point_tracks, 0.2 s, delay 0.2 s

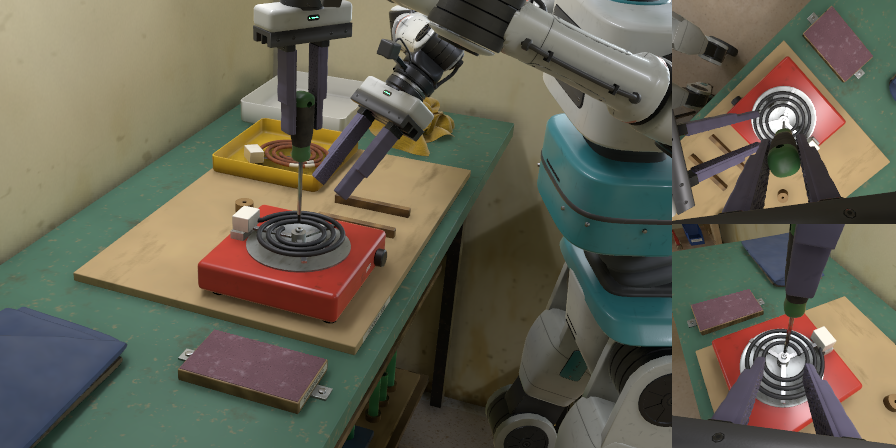R -4 -63 1310, -62 79 -2, -54 -41 74, 50. L -48 -143 1233, -3 90 44, -83 22 -52, 33. Base. Camera 714, 4 -89 -46
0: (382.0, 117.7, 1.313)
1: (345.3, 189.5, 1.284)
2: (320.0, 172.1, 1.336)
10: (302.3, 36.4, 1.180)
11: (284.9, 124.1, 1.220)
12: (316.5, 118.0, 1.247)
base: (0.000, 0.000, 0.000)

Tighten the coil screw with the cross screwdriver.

0: (382.0, 117.7, 1.313)
1: (345.4, 189.4, 1.284)
2: (320.1, 172.1, 1.336)
10: (300.6, 36.1, 1.178)
11: (300.4, 123.0, 1.224)
12: (301.1, 117.9, 1.242)
